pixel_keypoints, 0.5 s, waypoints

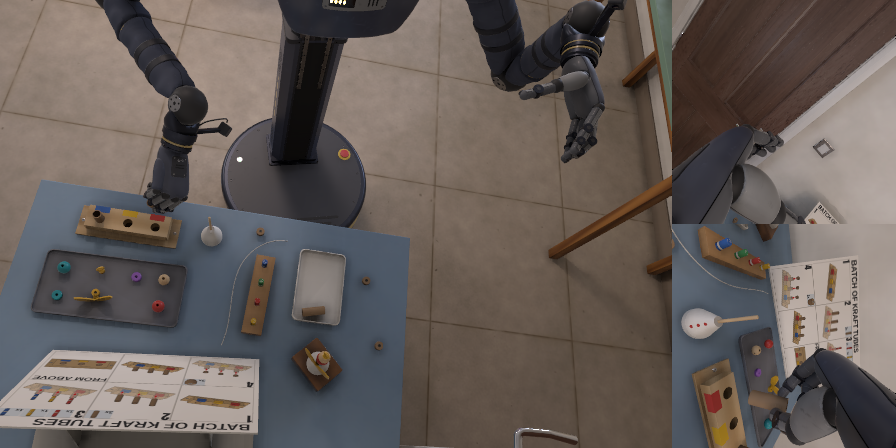R -373 -46 1101, -70 43 56, 33 90 -28, 5, tips 16 33 124, 15 62 125, 7 44 65, -10 42 58, -22 41 52. L 342 -163 847, -80 55 -23, -59 -79 16, 96, tips 15 12 123, 21 -106 124, 4 -106 125, -13 -107 122, -28 -104 102. Camera 1194, 17 -37 -92

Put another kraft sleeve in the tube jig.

R344433546311467538312478539t500503500i501497499m500500502r500500501l500500502 L763292500
